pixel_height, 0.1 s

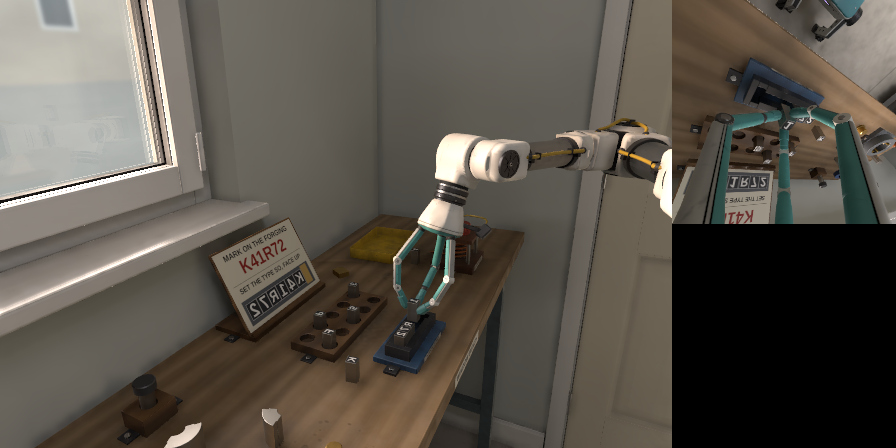R 133 423 752, -32 93 -20, -45 -33 -83, 16, tips 0 -11 198, 14 8 199, -14 8 199. Base. Camera 499, -1 32 95, 100 4 0

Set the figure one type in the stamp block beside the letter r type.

R414305074500500500485t500505499i483496494m517495495 B500500500
